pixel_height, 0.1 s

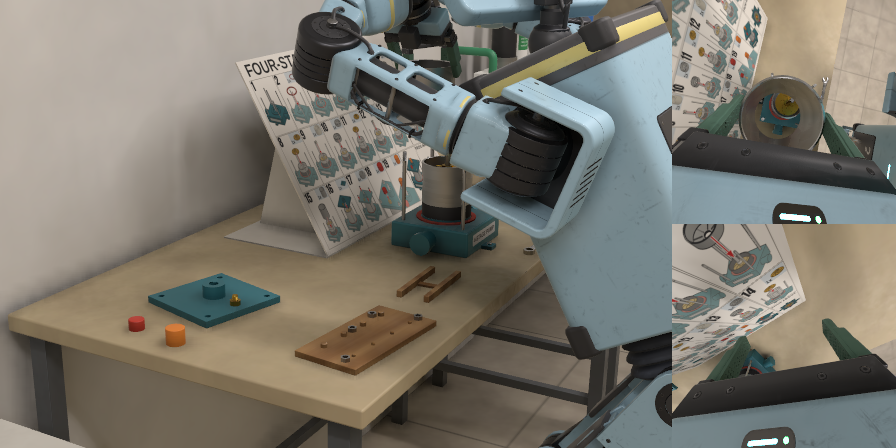R 201 377 2263, 1 100 0, 77 0 64, 101. L 170 293 1892, 26 85 45, 87 -1 -50, 104. Base. Camera 638, 0 30 95, 100 0 0

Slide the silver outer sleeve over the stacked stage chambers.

R426078262 L445062350501500500490 B500500500
